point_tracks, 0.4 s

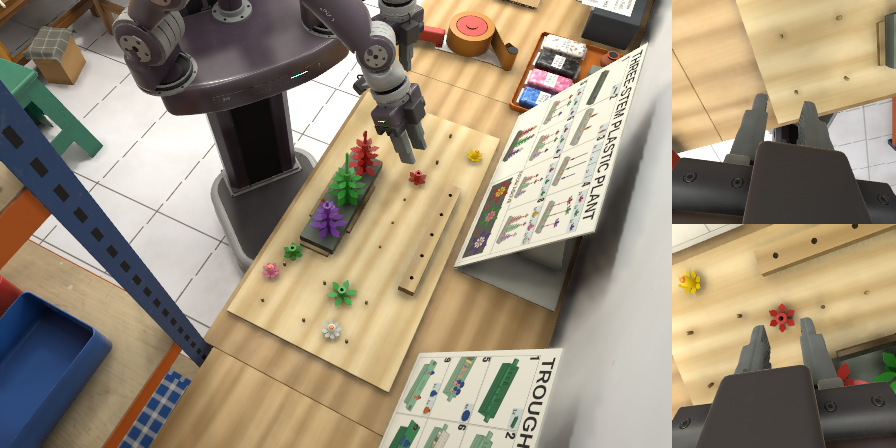R 148 -142 973, 37 67 65, -58 71 -40, 32. L 126 -321 1039, 9 60 80, -80 52 -29, 32. Camera 873, -1 -50 -87
0: (393.4, 97.7, 0.895)
1: (418.7, 140.6, 0.983)
2: (404.7, 158.1, 0.963)
10: (396.3, 12.7, 0.943)
11: (386.2, 72.4, 1.031)
12: (405.8, 61.6, 1.046)

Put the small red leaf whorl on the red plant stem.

0: (398.7, 111.3, 0.911)
1: (419.3, 148.8, 1.008)
2: (409.4, 167.6, 0.985)
10: (396.3, 12.8, 0.943)
11: (386.2, 72.5, 1.031)
12: (405.8, 61.6, 1.046)
